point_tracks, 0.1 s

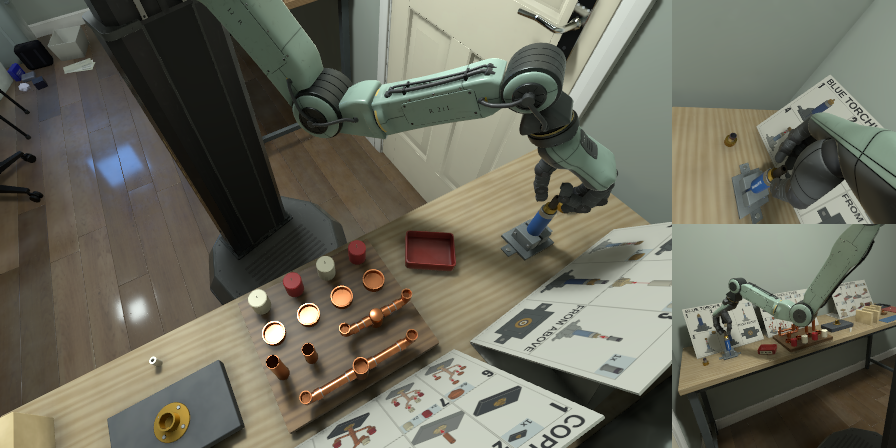R 399 -49 648, 6 55 83, 93 27 -25, 24, tips 19 35 148, 31 78 150, 8 78 150, -13 49 80. Base. Camera 689, -6 -55 -83
0: (590.6, 147.9, 0.548)
1: (542.4, 192.9, 0.653)
2: (568.7, 199.0, 0.642)
3: (0.019, 0.035, 0.148)
4: (0.031, 0.078, 0.150)
5: (0.008, 0.078, 0.150)
6: (-0.013, 0.049, 0.080)
base: (0.000, 0.000, 0.000)

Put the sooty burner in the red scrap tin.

0: (590.7, 148.0, 0.548)
1: (545.0, 193.6, 0.652)
2: (566.1, 198.5, 0.643)
3: (0.019, 0.039, 0.148)
4: (0.031, 0.072, 0.150)
5: (0.008, 0.073, 0.150)
base: (0.000, 0.000, -0.001)
